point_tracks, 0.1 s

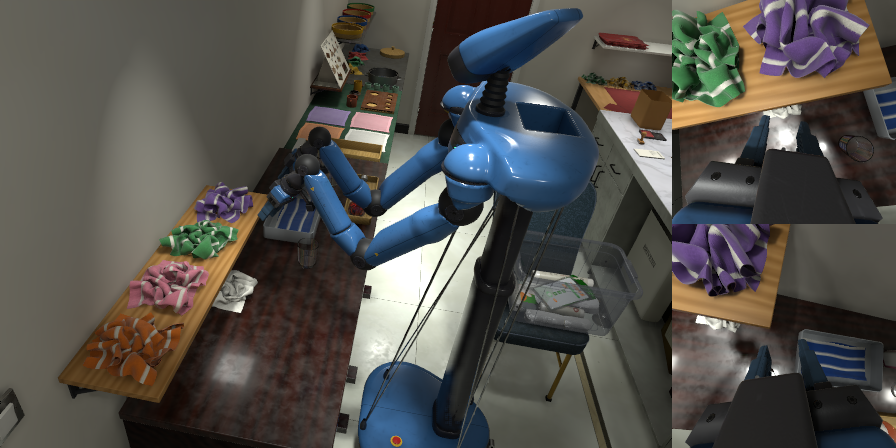R -185 -146 1783, -59 60 54, -15 -74 66, 40. L -218 -34 1617, -60 60 53, 47 -27 84, 40. Base. Camera 1247, 7 -82 -57
0: (301.2, 158.4, 1.718)
1: (282.9, 187.2, 1.763)
2: (281.6, 175.4, 1.803)
10: (287.1, 188.3, 1.554)
11: (271.8, 210.1, 1.642)
12: (260.8, 214.9, 1.592)
base: (0.000, 0.000, 0.000)

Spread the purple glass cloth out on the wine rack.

0: (296.4, 155.2, 1.698)
1: (276.9, 184.0, 1.740)
2: (277.4, 173.0, 1.784)
10: (281.4, 183.7, 1.540)
11: (265.4, 205.1, 1.629)
12: (255.6, 211.4, 1.577)
